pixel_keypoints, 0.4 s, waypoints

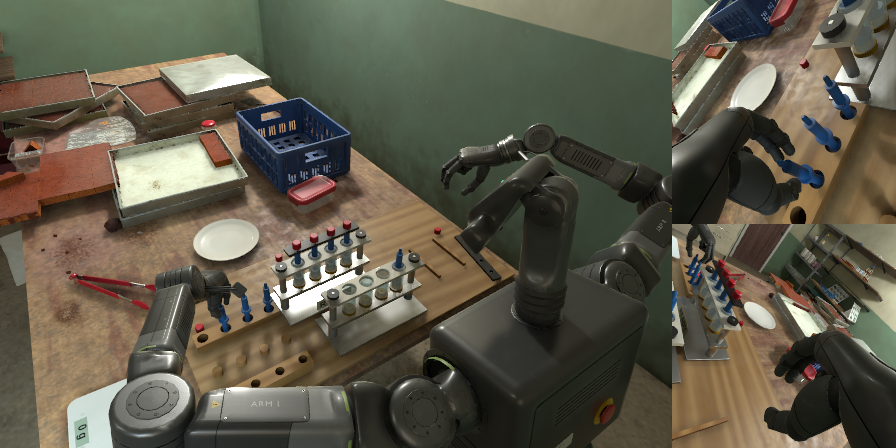R 311 -95 1112, -34 70 63, -92 -37 -9, 35, tips 15 21 125, 23 72 125, 6 72 125, -10 40 66, -21 39 60. L -269 193 999, -1 75 66, -4 66 -75, 25, tips 14 -27 124, 24 -67 125, 6 -67 125, -10 -40 66, -21 -39 59. Base. Camera 886, 1 -78 -62

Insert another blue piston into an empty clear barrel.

R644388500629451500608437500t500500500i500500500m501501500r500500500l500500500 L376576508384635514386620502t501492501i500509501m500508500r500500500l500500500 B500500500
